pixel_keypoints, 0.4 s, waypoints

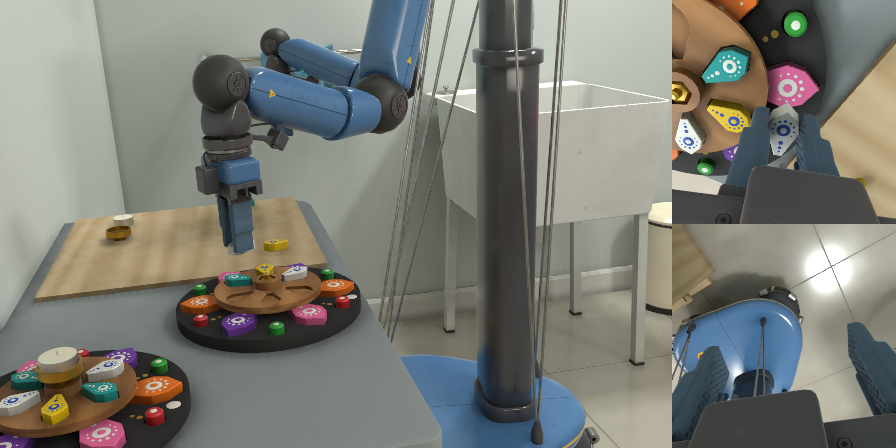R -132 -224 1848, 6 95 30, 14 -30 94, 94. L -141 23 1055, 6 95 30, -54 -22 81, 23. Base. Camera 1207, -6 -95 -30

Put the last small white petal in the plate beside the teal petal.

R443295500 L389422415392549414405558421 B500500500
